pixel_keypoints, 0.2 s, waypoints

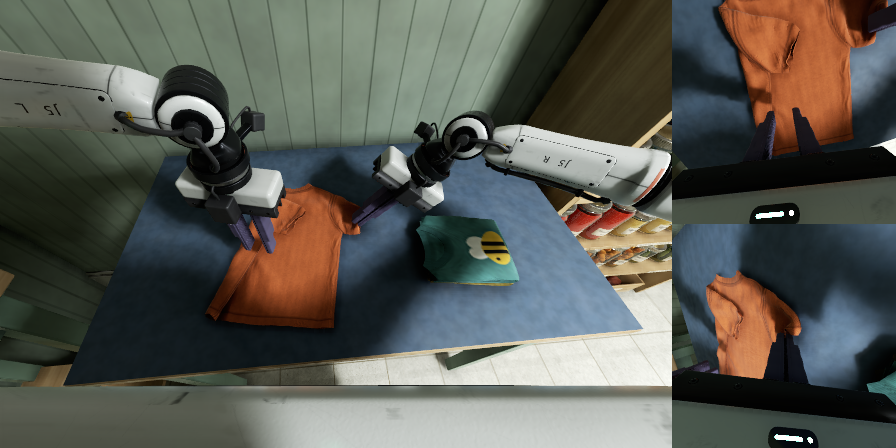R 51 -13 561, -56 45 70, 82 46 35, 2. L -138 35 469, 1 58 81, 99 13 -10, 30. Base. Head 0 54. Camera 479, 0 -58 -81

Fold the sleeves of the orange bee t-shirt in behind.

R562444500519487502525492498 L387482461426548469397542469 B500500500
